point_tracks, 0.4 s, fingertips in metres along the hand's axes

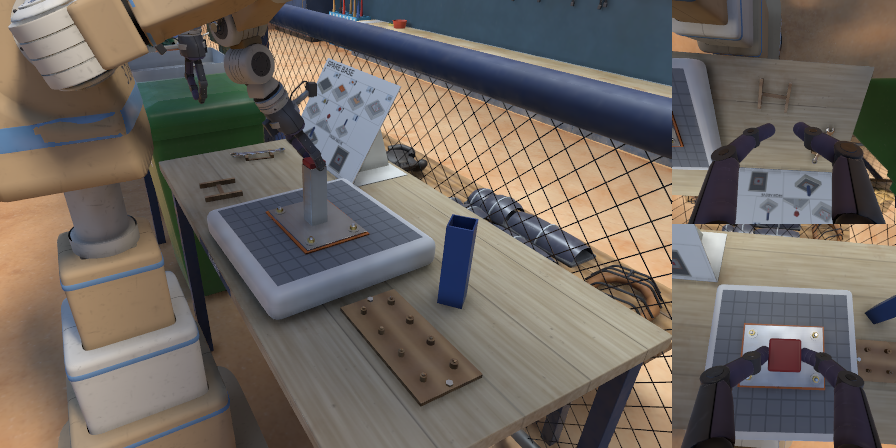R -47 -128 1004, 44 62 65, 51 43 -75, 30, tips 0 -23 145, 0 24 145. L -348 -324 1253, 1 87 50, -56 -41 72, 20, tips 0 19 146, 0 -18 146. Base. Camera 599, -1 -87 -50
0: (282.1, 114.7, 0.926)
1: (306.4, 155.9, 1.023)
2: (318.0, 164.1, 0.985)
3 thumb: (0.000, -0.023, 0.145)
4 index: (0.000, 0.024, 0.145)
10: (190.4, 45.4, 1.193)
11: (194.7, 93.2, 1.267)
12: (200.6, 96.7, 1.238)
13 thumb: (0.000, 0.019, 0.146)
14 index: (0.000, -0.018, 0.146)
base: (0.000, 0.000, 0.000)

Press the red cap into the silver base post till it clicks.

0: (281.9, 114.9, 0.926)
1: (305.6, 155.7, 1.025)
2: (318.6, 164.8, 0.983)
3 thumb: (0.000, -0.027, 0.145)
4 index: (0.000, 0.028, 0.146)
10: (190.3, 45.5, 1.193)
11: (194.6, 93.3, 1.267)
12: (200.5, 96.9, 1.238)
13 thumb: (0.000, 0.018, 0.146)
